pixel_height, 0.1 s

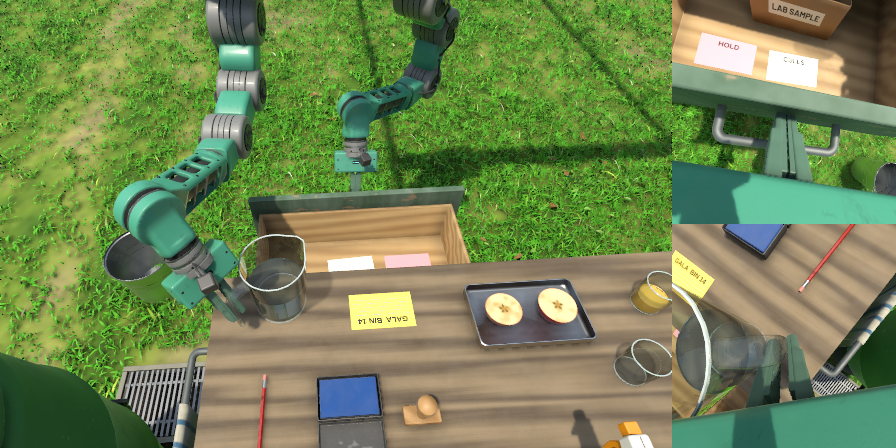R -183 668 323, 43 86 -30, -59 2 -80, 11. L 44 826 738, 1 83 -56, -100 0 -1, 0. Base. Camera 955, -1 78 62, 100 1 0

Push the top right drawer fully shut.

R237317288499499501497 L356216130494500499500 B500500500
